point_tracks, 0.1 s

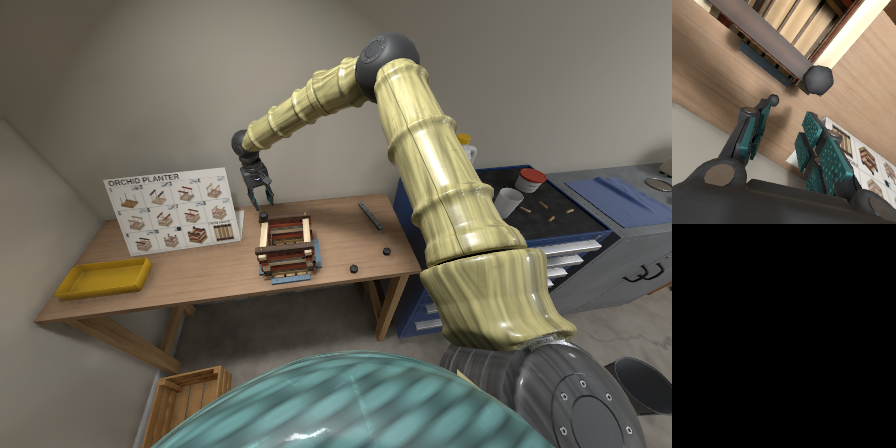R -278 -87 919, 0 70 72, -87 36 -34, 43. Base. Head -27 46. Camera 782, 0 -69 -72
0: (254.0, 173.4, 0.833)
1: (269.7, 197.4, 0.930)
2: (253.4, 202.8, 0.908)
base: (0.000, 0.000, 0.000)
head: (-0.472, 0.803)

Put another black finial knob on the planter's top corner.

0: (258.2, 182.1, 0.867)
1: (271.1, 202.5, 0.971)
2: (259.0, 211.3, 0.936)
